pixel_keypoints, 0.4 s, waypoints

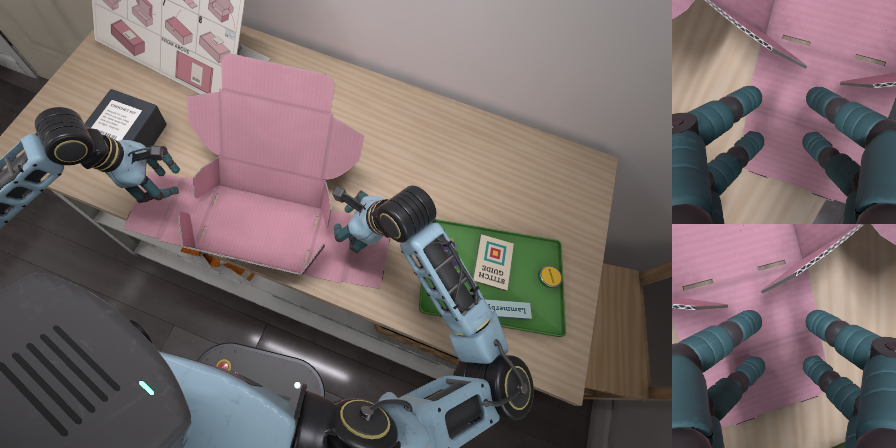R 31 -2 832, -34 6 94, 48 -85 23, 28, tips 19 -22 131, 19 22 131, -19 22 131, -19 -22 131. L -348 -89 845, 33 21 92, 5 97 -24, 28, tips 18 22 131, 19 -22 131, -19 -23 132, -19 22 131. Base. Camera 862, 6 -38 -92

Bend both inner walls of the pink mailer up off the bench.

R560504523528538513528499512t500499500i500500500m500500500r500500500 L265404526309459517320432512t500500500i500499500m500500500r500501500 B500500500
